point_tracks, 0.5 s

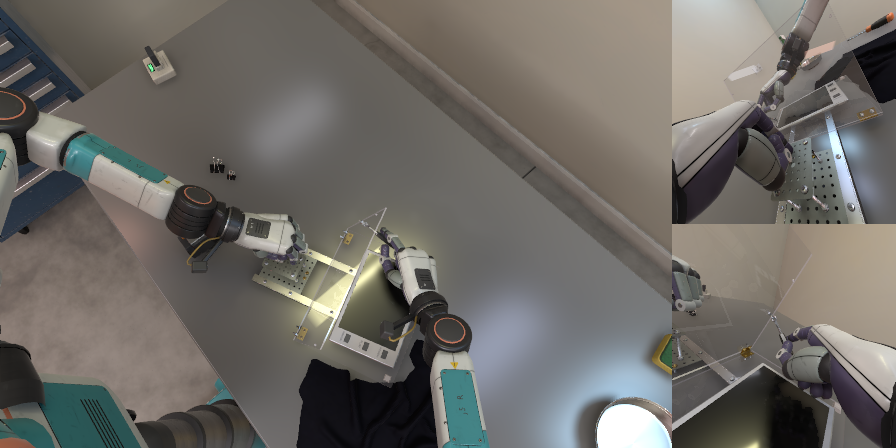R 100 78 865, -38 -3 92, 10 -99 1, 0, tips 33 78 94, 29 110 115, 5 29 74, -8 26 68, -19 29 65. L -80 71 858, 40 44 80, -91 7 41, 0, tips 21 -44 80, 19 -44 116, 6 -36 87, -9 -31 78, -20 -32 71. Camera 886, -8 -36 -93
0: (418.9, 270.1, 0.754)
1: (384.7, 267.1, 0.865)
2: (385.7, 257.1, 0.865)
3: (0.033, 0.078, 0.094)
4: (0.029, 0.110, 0.115)
5: (0.005, 0.029, 0.074)
6: (-0.008, 0.026, 0.068)
7: (-0.019, 0.029, 0.065)
10: (261.8, 233.0, 0.761)
11: (289.8, 259.0, 0.862)
12: (298.6, 258.7, 0.853)
13: (0.021, -0.044, 0.080)
14: (0.019, -0.044, 0.116)
15: (0.006, -0.036, 0.087)
16: (-0.009, -0.031, 0.078)
17: (-0.020, -0.032, 0.071)

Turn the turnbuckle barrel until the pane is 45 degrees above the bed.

0: (415.0, 282.1, 0.746)
1: (381.1, 277.3, 0.857)
2: (382.1, 267.2, 0.857)
4: (0.030, 0.109, 0.116)
6: (-0.009, 0.026, 0.069)
7: (-0.019, 0.029, 0.064)
10: (262.9, 234.1, 0.770)
11: (289.8, 259.6, 0.871)
12: (298.6, 259.3, 0.863)
13: (0.021, -0.045, 0.080)
14: (0.018, -0.042, 0.116)
15: (0.007, -0.037, 0.087)
17: (-0.019, -0.032, 0.072)
